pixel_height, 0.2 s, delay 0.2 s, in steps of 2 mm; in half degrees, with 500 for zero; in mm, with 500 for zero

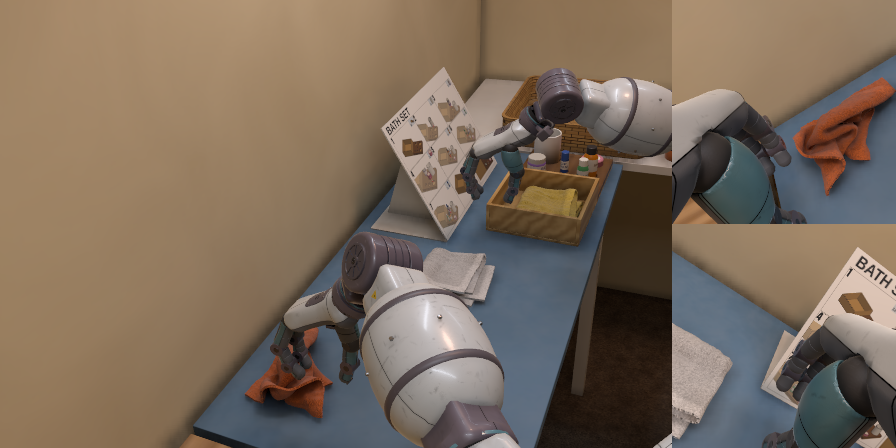R 274 748 1365, -1 100 0, -89 -1 45, 47, tips 21 24 153, 30 92 155, 6 92 154. L -80 753 854, 0 100 -1, 92 0 -40, 52, tips 21 -22 153, 30 -94 155, 6 -94 155. Camera 1693, -4 50 86, 100 8 0

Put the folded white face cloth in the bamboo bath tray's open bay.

R470212462501501502501t500500500i500500500m500500500 L323366470500500500501t500500500i500500500m500500500
